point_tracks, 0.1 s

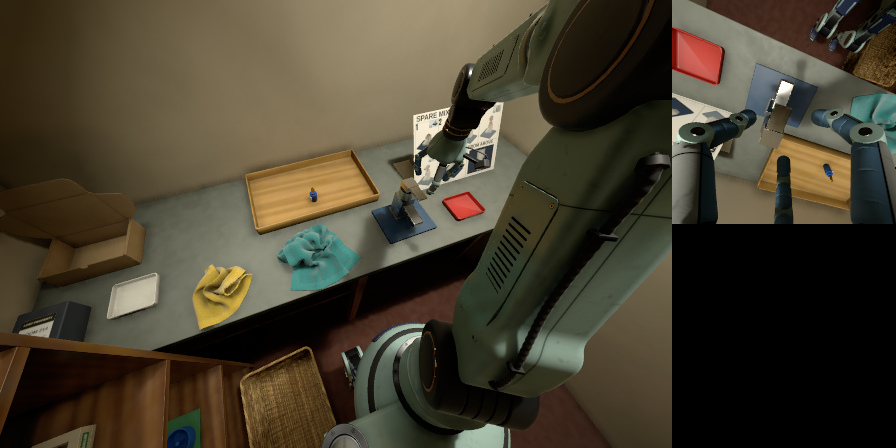R 277 -128 647, 0 55 83, -98 17 -11, 71, tips 0 -44 146, 37 22 147, -38 21 147. Base. Head -18 56. Camera 1544, 0 -56 -83
0: (448.2, 143.3, 0.547)
1: (445.4, 176.4, 0.652)
2: (416.1, 180.9, 0.642)
3: (0.000, -0.044, 0.146)
4: (0.037, 0.022, 0.147)
5: (-0.038, 0.021, 0.147)
base: (0.000, 0.000, 0.000)
head: (-0.312, 0.979)

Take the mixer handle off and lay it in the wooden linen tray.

0: (446.4, 143.5, 0.553)
1: (444.0, 176.2, 0.658)
2: (414.7, 180.8, 0.648)
4: (0.038, 0.022, 0.147)
